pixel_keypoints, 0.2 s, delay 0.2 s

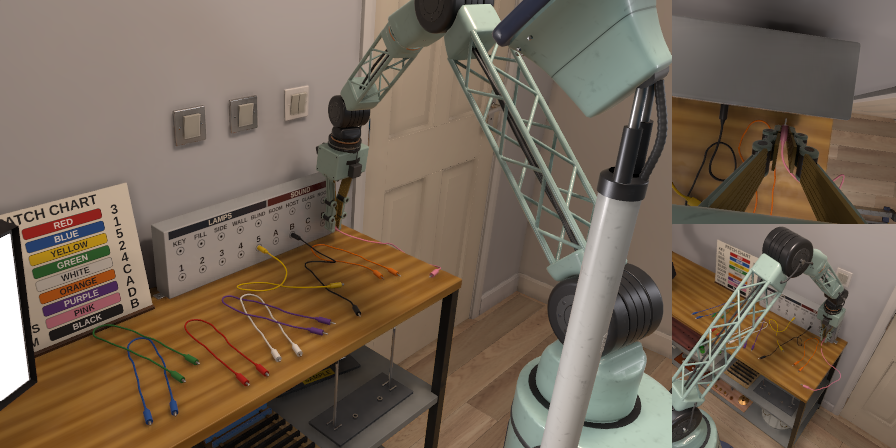R -7 -5 1843, -12 86 50, 71 -28 65, 12. Camera 849, 4 -90 -43

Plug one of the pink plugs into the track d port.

R502441500494497502499494499
